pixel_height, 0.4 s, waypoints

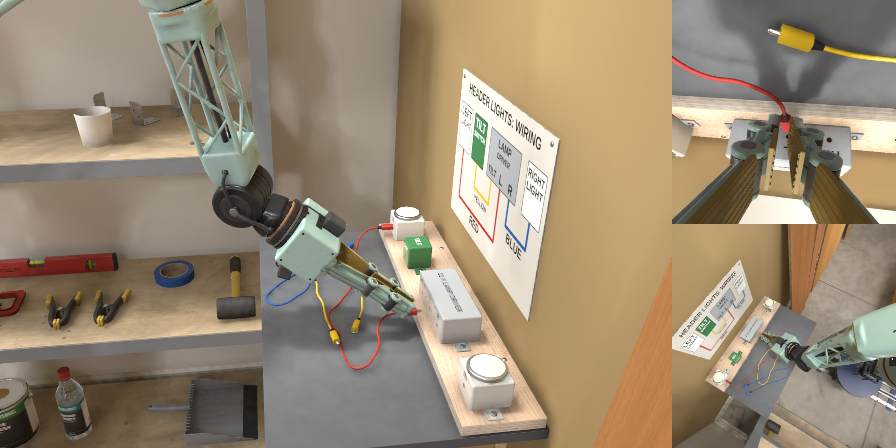R 113 629 920, 79 61 -4, 4 0 100, 11. Camera 689, 0 46 89, 100 0 0

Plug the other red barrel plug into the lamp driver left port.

R401300060500500500489
